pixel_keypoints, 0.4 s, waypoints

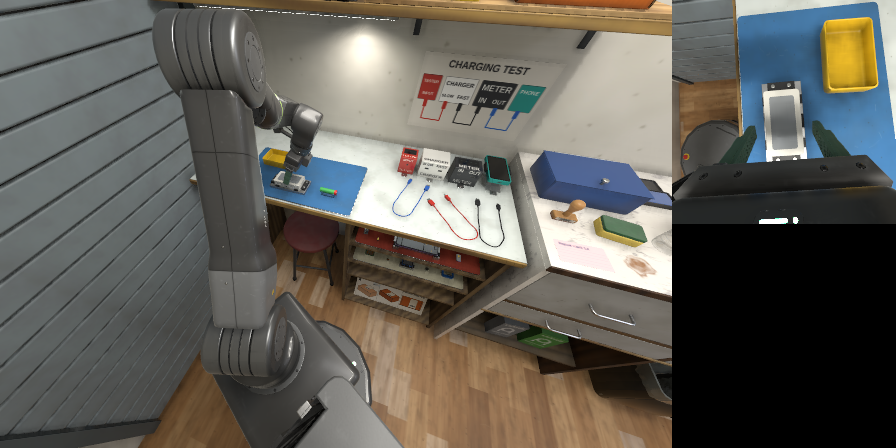R -161 -185 820, -37 48 80, 31 -75 59, 80. Base. Camera 602, 0 -61 -79

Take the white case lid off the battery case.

R460395524447442521459417520 B500500500
